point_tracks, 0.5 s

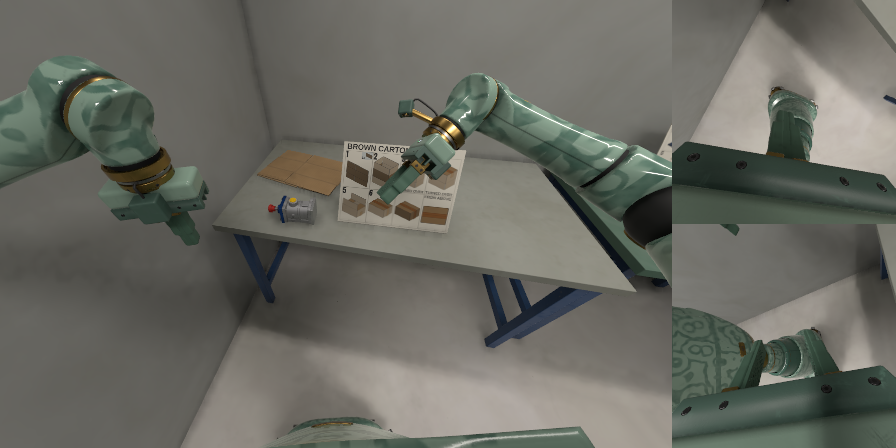R 96 -58 430, -67 70 25, 7 -27 96, 50. L -253 22 390, 0 70 72, 97 -16 16, 0. Base. Head -3 46. Camera 639, 0 -70 -72
0: (434.1, 143.9, 0.400)
1: (388.0, 195.7, 0.396)
2: (382.8, 190.6, 0.463)
10: (148.5, 177.6, 0.304)
11: (195.8, 234.7, 0.391)
12: (183.4, 236.7, 0.388)
base: (0.000, 0.000, 0.000)
head: (-0.054, 0.800)

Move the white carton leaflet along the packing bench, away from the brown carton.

0: (434.6, 143.9, 0.400)
1: (388.5, 195.7, 0.396)
2: (383.2, 190.6, 0.463)
10: (149.0, 177.3, 0.303)
11: (196.2, 234.5, 0.391)
12: (183.8, 236.5, 0.388)
base: (0.051, -0.053, -0.010)
